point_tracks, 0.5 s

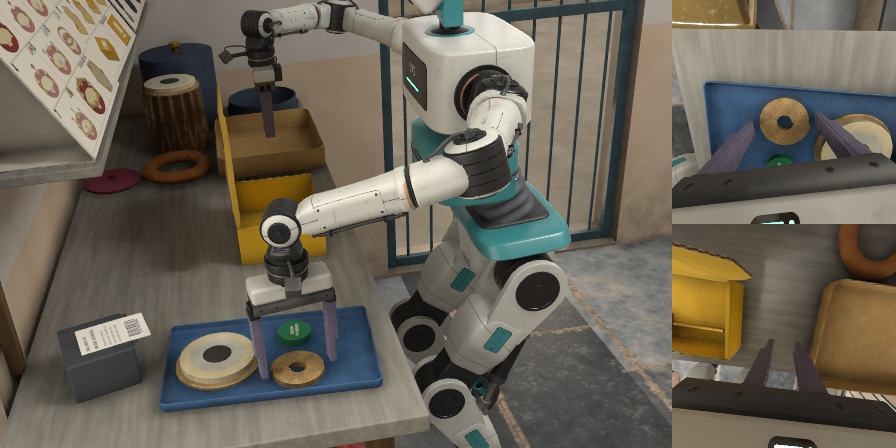R -165 -234 1873, 7 88 46, -16 -45 88, 34. L -63 227 1260, 7 88 46, -95 20 -25, 107. Base. Camera 803, -6 -89 -46
0: (262.9, 81.2, 1.817)
1: (269.3, 132.0, 1.849)
2: (267.6, 124.6, 1.896)
10: (290.0, 298.9, 1.204)
11: (260.0, 369.0, 1.244)
12: (332.9, 350.0, 1.276)
base: (0.000, 0.000, 0.000)

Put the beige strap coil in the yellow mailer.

10: (290.5, 303.6, 1.209)
11: (272.0, 370.2, 1.253)
12: (321.7, 357.3, 1.275)
